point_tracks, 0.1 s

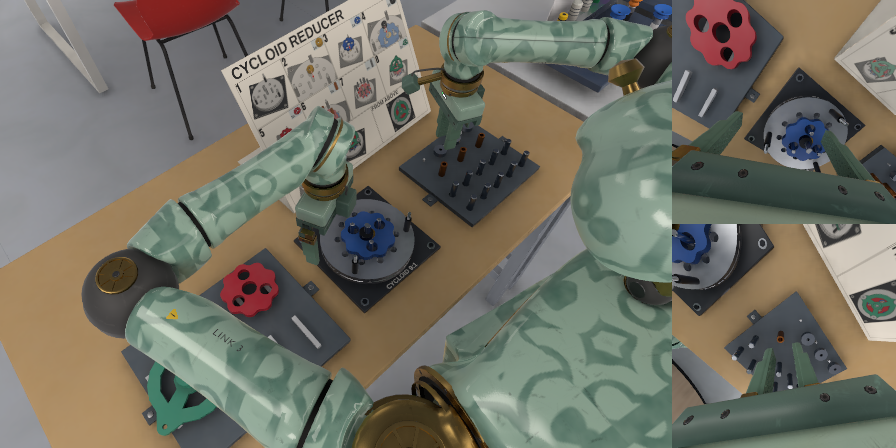R 210 -167 873, 2 56 83, -31 -79 54, 25. L -14 8 770, 2 55 83, 40 -77 50, 110. Base. Camera 754, -2 -56 -83
0: (457.7, 84.9, 0.773)
1: (450.4, 143.8, 0.861)
2: (440.1, 127.7, 0.885)
10: (323.7, 183.6, 0.670)
11: (342.1, 199.3, 0.802)
12: (310.3, 259.1, 0.738)
base: (0.000, 0.000, 0.000)

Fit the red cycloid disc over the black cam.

0: (457.8, 84.9, 0.773)
1: (450.5, 143.8, 0.861)
2: (440.2, 127.7, 0.885)
10: (293.0, 196.0, 0.660)
11: (317.9, 210.7, 0.792)
12: (279.7, 270.7, 0.728)
base: (0.000, 0.000, -0.001)
